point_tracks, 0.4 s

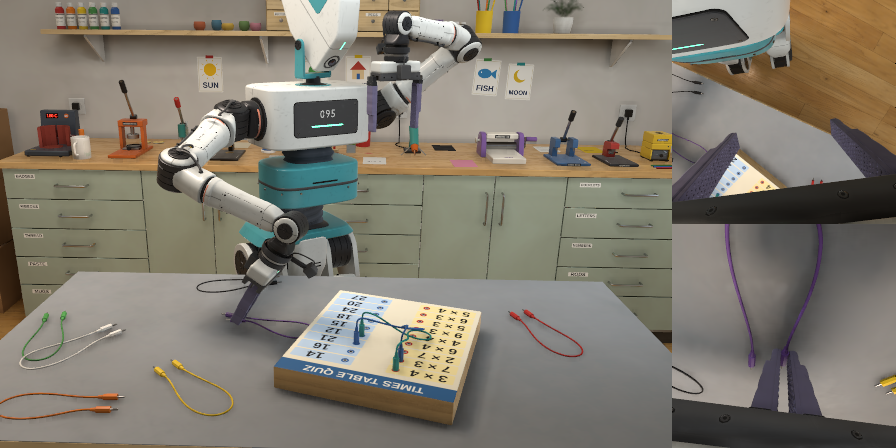R -220 210 1401, -49 78 39, -28 28 -92, 10. L 154 -263 1647, -1 95 30, 85 -15 50, 128. Base. Camera 660, 1 -95 -30
0: (261.4, 275.6, 1.355)
1: (240.9, 312.5, 1.415)
2: (235.3, 318.1, 1.387)
10: (394.4, 78.3, 1.611)
11: (414.4, 122.4, 1.685)
12: (369.9, 126.3, 1.610)
base: (0.000, 0.000, 0.000)

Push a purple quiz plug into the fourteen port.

0: (254.2, 256.6, 1.280)
1: (251.2, 306.5, 1.328)
2: (247.2, 310.3, 1.309)
10: (394.4, 78.2, 1.611)
11: (414.4, 122.3, 1.685)
12: (369.9, 126.2, 1.610)
